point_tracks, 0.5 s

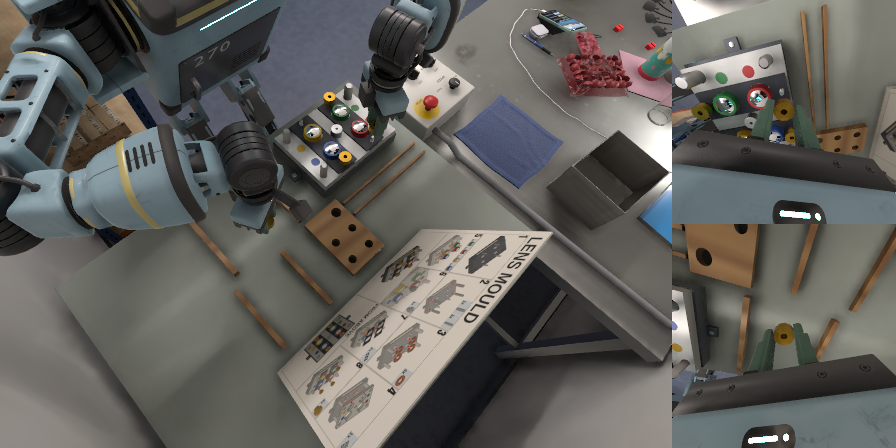R -132 -8 664, -5 40 91, -29 87 -40, 27. L 84 -213 743, -6 39 92, 32 88 -35, 27. Base. Camera 712, 6 -39 -92
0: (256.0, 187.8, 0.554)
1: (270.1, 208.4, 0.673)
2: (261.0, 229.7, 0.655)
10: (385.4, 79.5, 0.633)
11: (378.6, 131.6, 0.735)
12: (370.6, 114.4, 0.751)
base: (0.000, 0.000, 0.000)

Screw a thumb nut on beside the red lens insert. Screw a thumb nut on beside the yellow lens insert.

0: (279.8, 103.4, 0.587)
1: (284.5, 138.2, 0.705)
2: (285.9, 153.5, 0.690)
10: (385.2, 84.1, 0.651)
11: (377.9, 132.4, 0.755)
12: (371.4, 119.5, 0.767)
